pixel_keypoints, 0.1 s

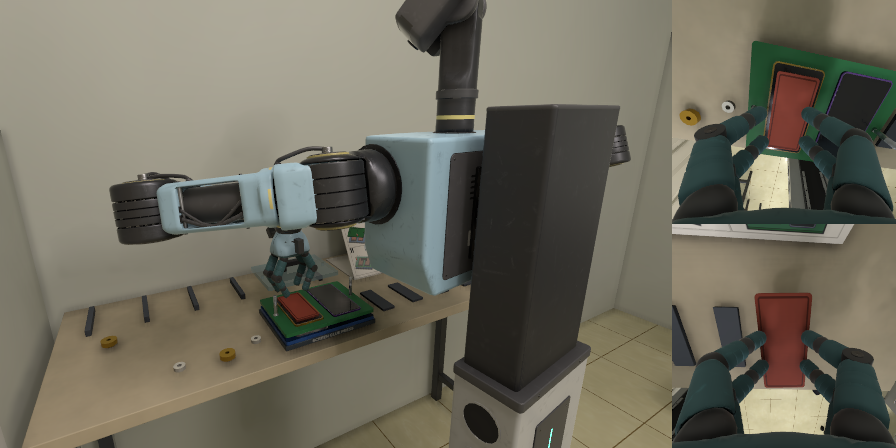R 422 76 1150, 2 96 28, 86 -16 49, 36, tips 18 -26 131, 19 26 131, -19 26 131, -19 -26 131. L -103 143 857, 1 96 27, 78 -18 60, 35, tips 19 26 131, 19 -25 131, -19 -25 131, -19 26 131. Base. Camera 1267, -1 -96 -27

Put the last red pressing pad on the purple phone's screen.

R620475478612534481622530475t500510498i500485496m500485496r500514496 L445504498456574499441583496t500498500i500504500m500504500r500496500 B500500500
